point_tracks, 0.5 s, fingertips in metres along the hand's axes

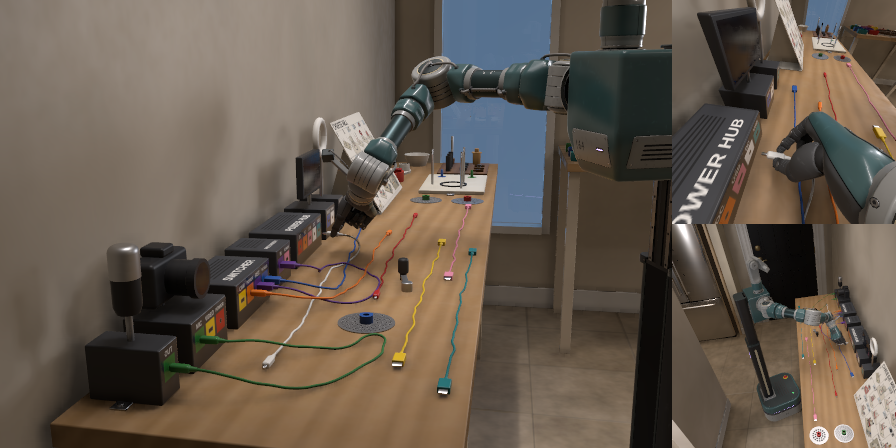R 3 15 1693, -48 79 39, 39 -21 90, 1, tips 15 35 125, 17 56 127, 7 45 62, -10 43 56, -22 42 51. Base. Camera 454, -2 -97 -23
0: (361.3, 188.2, 1.646)
1: (334.4, 230.5, 1.684)
2: (337.8, 228.5, 1.703)
3 thumb: (0.015, 0.035, 0.125)
4 index: (0.017, 0.056, 0.127)
5 middle: (0.007, 0.045, 0.062)
6 ring: (-0.010, 0.043, 0.056)
7 little: (-0.022, 0.042, 0.051)
base: (0.000, 0.000, 0.000)

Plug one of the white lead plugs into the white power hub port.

0: (366.5, 188.8, 1.642)
1: (339.4, 231.3, 1.679)
2: (342.5, 229.4, 1.697)
3 thumb: (0.017, 0.050, 0.120)
4 index: (0.019, 0.042, 0.121)
6 ring: (-0.010, 0.044, 0.055)
7 little: (-0.021, 0.042, 0.051)
